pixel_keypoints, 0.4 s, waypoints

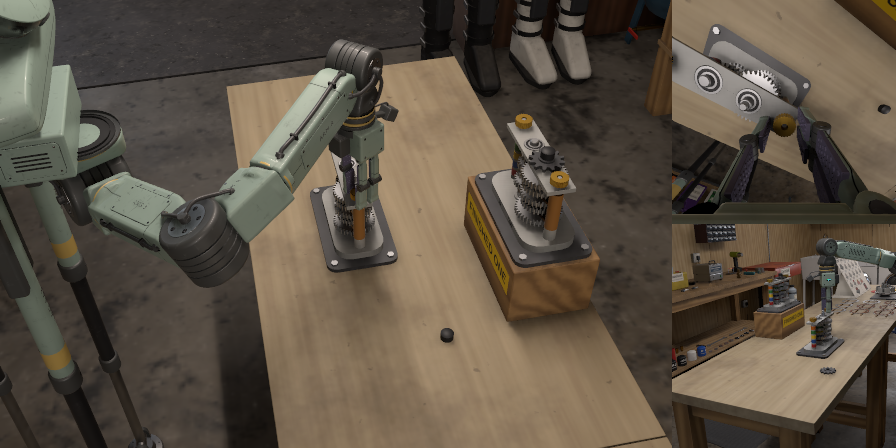R 38 -60 1393, 4 73 68, 64 50 -58, 34. Base. Camera 1054, -4 -74 -68

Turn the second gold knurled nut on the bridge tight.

R519363500514440496528454504 B500500500
